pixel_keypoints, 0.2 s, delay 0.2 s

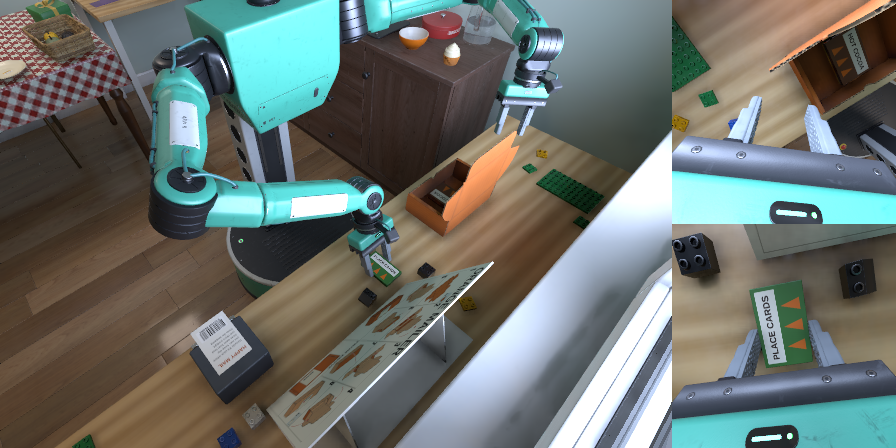R 106 100 936, 23 78 58, -74 53 -42, 55. L 461 -251 989, -6 79 61, -100 -4 -5, 50. Base. Camera 804, -2 -64 -77

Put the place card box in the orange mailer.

R531487484550533484531556487 L688289500 B500500500
